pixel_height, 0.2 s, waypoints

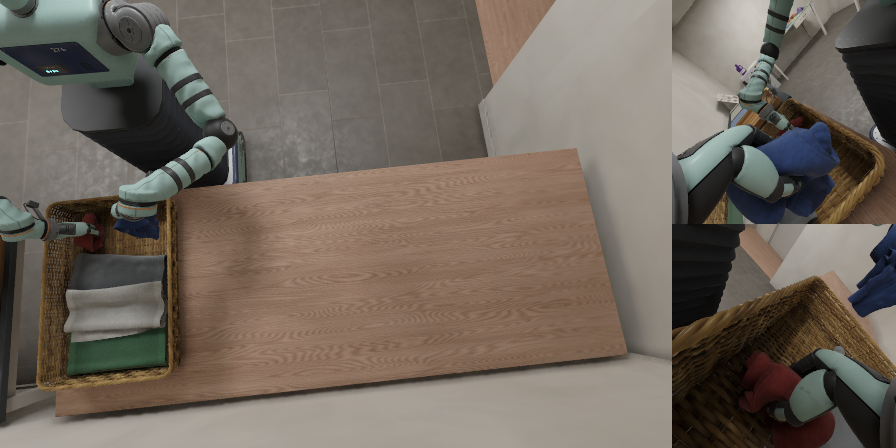R -810 1148 204, -17 99 -2, 98 17 8, 14, tips 12 25 105, 17 51 106, 4 51 105. L -554 965 219, 0 100 -1, 100 0 6, 13, tips 13 -26 104, 18 -51 105, 4 -53 105. Base. Camera 1186, -1 98 20, 100 1 0

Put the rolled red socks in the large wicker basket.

R089232036500500503487t502513496i500492497m500497499 L137214221500500500487t500489497i499507498m500504498 B500500500
